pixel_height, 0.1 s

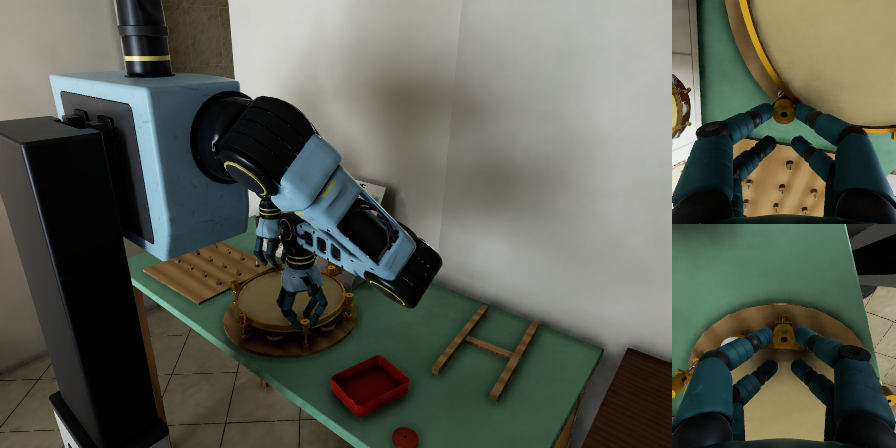R -75 572 841, 0 100 -1, -93 0 -37, 17, tips 18 -17 131, 19 17 132, -19 15 131, -19 -14 131. L -175 571 1117, 0 100 0, -48 0 -88, 17, tips 19 16 131, 19 -17 131, -19 -15 130, -19 15 130. Base. Camera 651, 0 38 92, 100 0 0

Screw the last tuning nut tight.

R302316079501509500483t500514494i500477489m500479490r500521490 L273259080500509500483t500484493i500525488m500523489r500477489 B500500500
